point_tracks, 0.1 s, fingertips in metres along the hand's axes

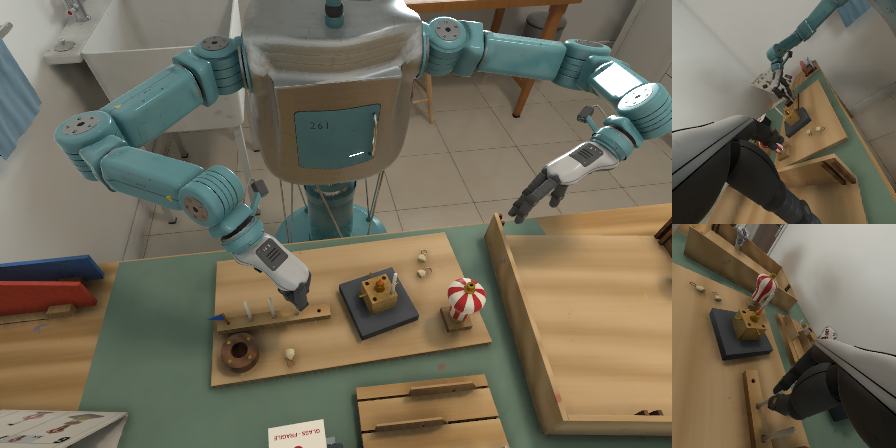R -71 124 667, 6 67 74, 80 41 -43, 0, tips 15 37 125, 17 54 126, 7 44 75. L 367 -31 727, -22 72 65, 85 -19 50, 96, tips 15 12 123, 21 -106 124, 4 -106 125. Base. Camera 668, -1 -65 -76
0: (281.7, 253.1, 0.578)
1: (288.3, 294.1, 0.671)
2: (297.3, 300.0, 0.662)
3 thumb: (0.015, 0.037, 0.125)
4 index: (0.017, 0.054, 0.126)
5 middle: (0.007, 0.044, 0.075)
10: (576.1, 151.1, 0.648)
11: (553.7, 201.0, 0.755)
12: (516.0, 211.9, 0.698)
13 thumb: (0.015, 0.012, 0.123)
14 index: (0.021, -0.106, 0.124)
15 middle: (0.004, -0.106, 0.125)
base: (0.000, 0.000, 0.000)

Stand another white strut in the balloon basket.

0: (281.6, 253.2, 0.578)
1: (288.2, 294.2, 0.671)
2: (297.3, 300.0, 0.662)
3 thumb: (0.016, 0.042, 0.123)
4 index: (0.017, 0.047, 0.124)
5 middle: (0.007, 0.044, 0.073)
10: (575.9, 151.1, 0.648)
11: (553.6, 201.0, 0.756)
12: (515.8, 211.9, 0.698)
